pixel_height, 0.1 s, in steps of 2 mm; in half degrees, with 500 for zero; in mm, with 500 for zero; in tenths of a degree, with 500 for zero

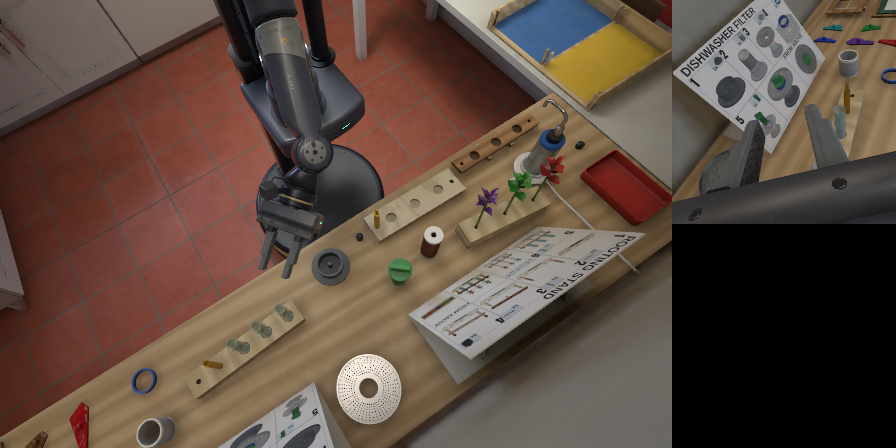R -183 695 220, -35 41 -84, -92 -1 38, 38. Base. Camera 1815, -9 91 40, 100 10 0

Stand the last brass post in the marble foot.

R254286558506493498500 B500500500
